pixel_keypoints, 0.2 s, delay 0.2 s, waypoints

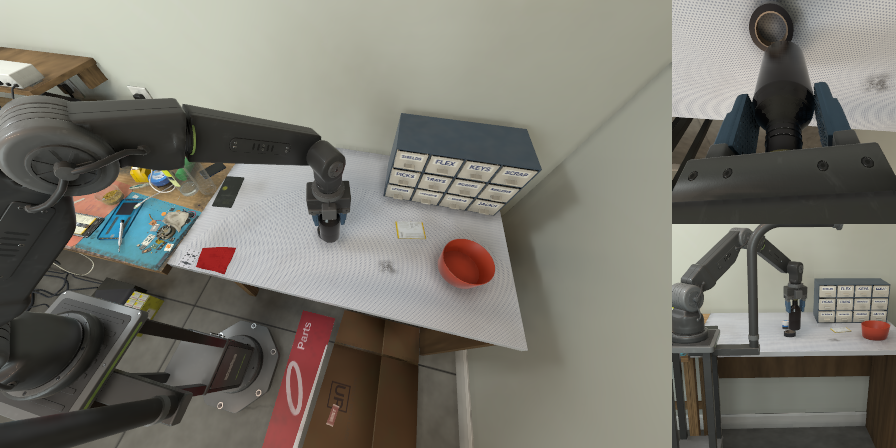R -17 -18 573, 0 54 84, 100 -5 3, 55. Camera 1373, 0 -54 -84

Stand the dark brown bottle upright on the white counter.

R519473505505517501527513506
